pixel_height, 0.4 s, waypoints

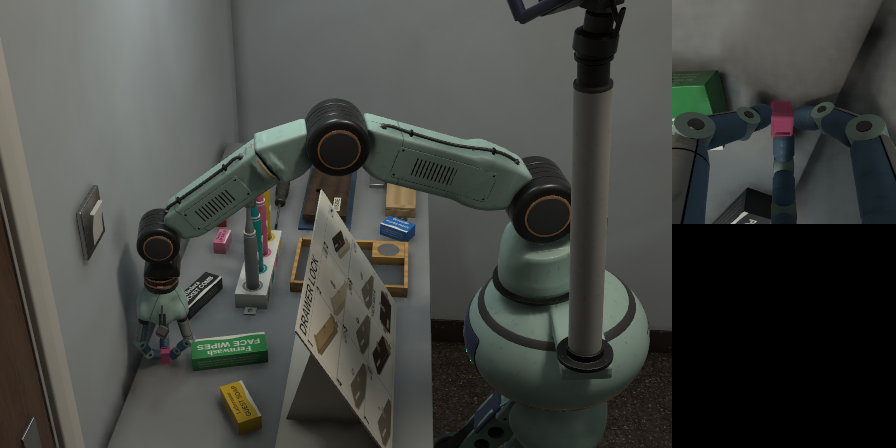R -314 1074 1273, -6 100 0, -94 -6 35, 15, tips 0 -18 144, 13 8 144, -12 7 144. Base. Camera 1099, 0 53 85, 100 0 0

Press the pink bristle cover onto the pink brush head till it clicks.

R169326063500500500485t500513494i486489491m513493493
